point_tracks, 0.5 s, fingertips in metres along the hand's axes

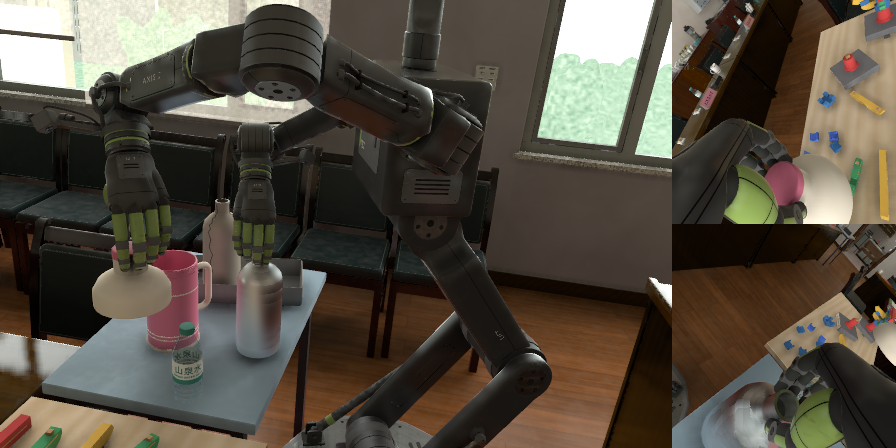R -140 56 1088, -8 93 36, 16 36 -92, 27, tips 15 26 124, 21 67 126, 4 68 125, -13 62 122, -28 64 109. L -290 41 790, -8 93 36, -43 -36 83, 39, tips 15 -18 124, 21 -72 125, 4 -73 126, -12 -66 122, -27 -68 109. Base. Camera 670, 8 -93 -36
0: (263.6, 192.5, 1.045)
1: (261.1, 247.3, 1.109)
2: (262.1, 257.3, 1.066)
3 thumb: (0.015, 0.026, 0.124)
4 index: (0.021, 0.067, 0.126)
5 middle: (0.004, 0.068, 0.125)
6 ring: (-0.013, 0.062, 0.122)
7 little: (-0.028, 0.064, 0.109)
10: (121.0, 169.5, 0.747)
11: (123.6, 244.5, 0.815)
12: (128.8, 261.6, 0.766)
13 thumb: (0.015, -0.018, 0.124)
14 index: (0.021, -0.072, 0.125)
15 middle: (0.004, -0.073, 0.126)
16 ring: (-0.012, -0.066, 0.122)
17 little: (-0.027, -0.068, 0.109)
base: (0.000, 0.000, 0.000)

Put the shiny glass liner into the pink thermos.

0: (264.0, 175.3, 1.033)
1: (261.3, 233.1, 1.090)
2: (261.9, 239.7, 1.061)
3 thumb: (0.017, 0.045, 0.118)
4 index: (0.021, 0.055, 0.122)
5 middle: (0.004, 0.062, 0.123)
6 ring: (-0.013, 0.062, 0.121)
10: (120.9, 169.5, 0.747)
11: (124.1, 246.6, 0.808)
12: (128.0, 259.3, 0.772)
13 thumb: (0.016, -0.032, 0.122)
14 index: (0.021, -0.064, 0.123)
15 middle: (0.005, -0.067, 0.124)
